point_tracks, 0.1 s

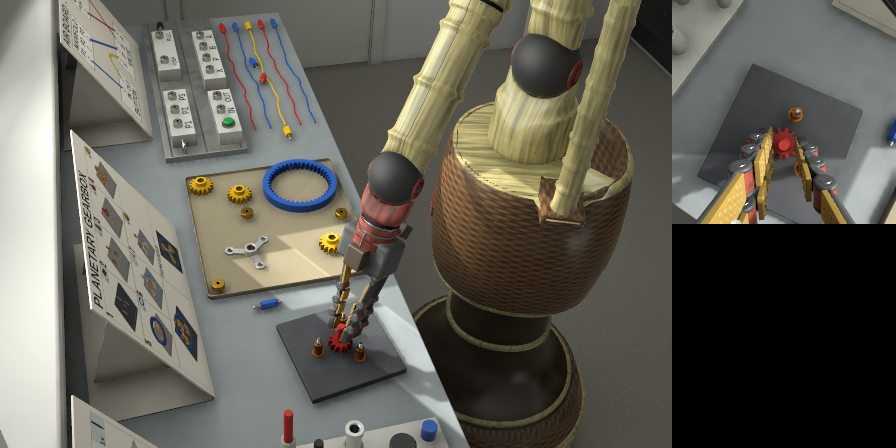R 14 164 1330, -27 84 46, -76 -48 44, 24. Base. Camera 1085, 4 -74 -67
0: (364.5, 262.6, 1.275)
1: (353.8, 329.1, 1.321)
2: (333.6, 314.9, 1.340)
base: (0.000, 0.000, 0.000)

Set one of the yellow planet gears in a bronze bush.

0: (364.4, 259.4, 1.271)
1: (353.7, 326.3, 1.317)
2: (333.4, 312.0, 1.336)
